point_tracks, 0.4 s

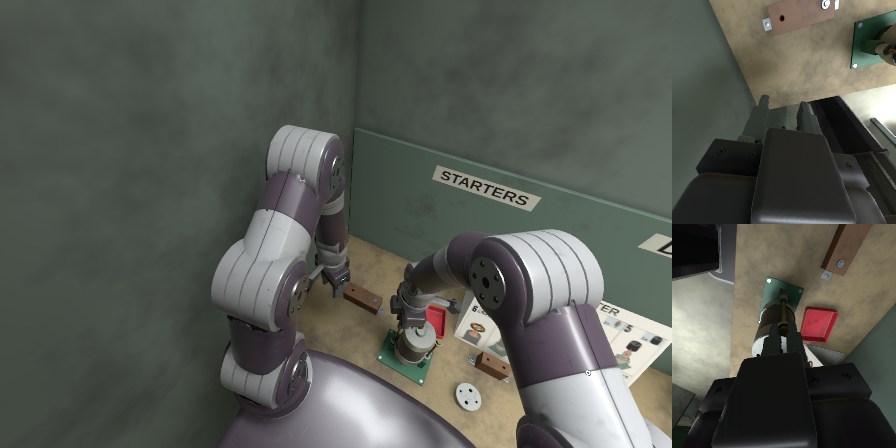R 175 253 712, 0 66 76, 3 -76 65, 12. L -10 177 781, 0 66 75, 58 61 -54, 42. Base. Camera 927, 0 -66 -75
0: (411.9, 299.7, 0.622)
1: (403.0, 326.2, 0.702)
2: (401.4, 314.1, 0.723)
10: (331.1, 261.8, 0.691)
11: (337.8, 293.1, 0.764)
12: (325.4, 277.3, 0.797)
base: (0.000, 0.000, 0.000)

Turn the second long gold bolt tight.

0: (411.7, 299.9, 0.621)
1: (400.0, 323.0, 0.707)
2: (404.4, 317.5, 0.716)
10: (331.2, 261.9, 0.690)
11: (337.9, 293.2, 0.764)
12: (325.4, 277.4, 0.797)
